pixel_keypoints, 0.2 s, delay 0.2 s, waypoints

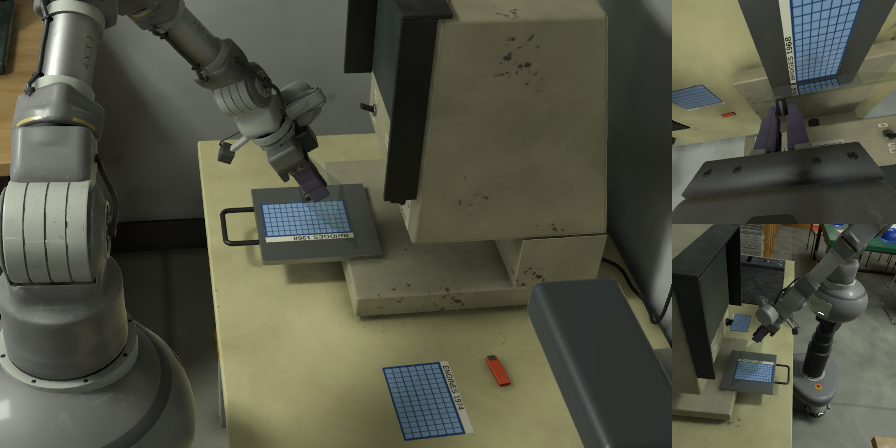R -30 -57 1781, 48 63 61, -16 -62 77, 14. Camera 1999, 5 -78 -62

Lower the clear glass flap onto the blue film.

R419403512458487512456470510
